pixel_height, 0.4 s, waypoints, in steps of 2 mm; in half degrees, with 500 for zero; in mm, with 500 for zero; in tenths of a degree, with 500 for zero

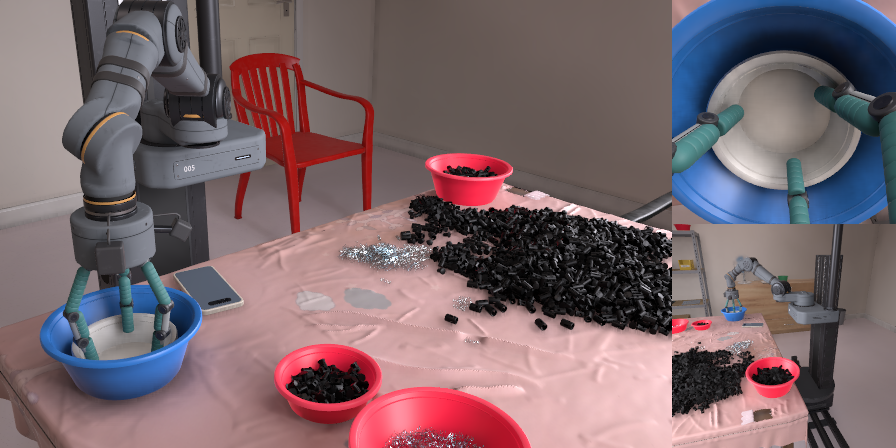R -282 500 773, -1 100 0, 96 1 -29, 100. Base. Camera 1259, 1 38 93, 100 -2 0

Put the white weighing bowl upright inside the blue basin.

R125346379500500500490 B500500500
